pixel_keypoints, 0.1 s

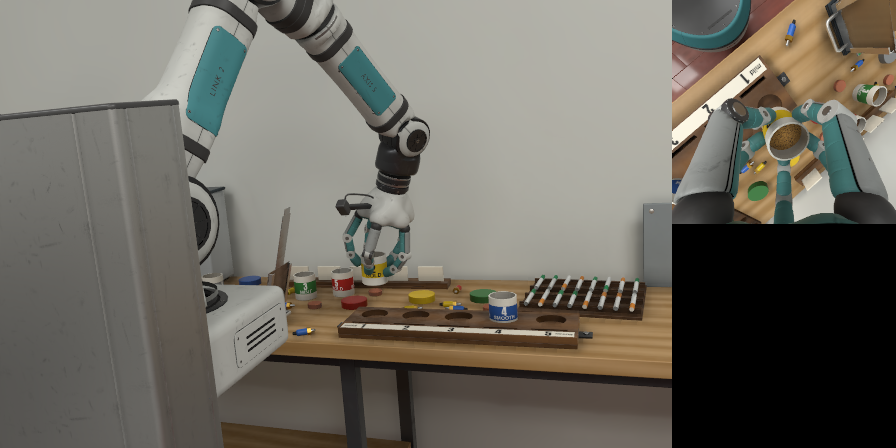R 72 72 1254, -18 91 38, 37 -29 88, 43, tips 0 -29 145, 28 -10 146, 18 24 146, -17 24 146, -29 -9 146. Base. Camera 427, -9 -98 -18

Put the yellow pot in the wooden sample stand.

R573476485556571493566558481t500514494i479508490m488483491r512483490l523507489 B500500500
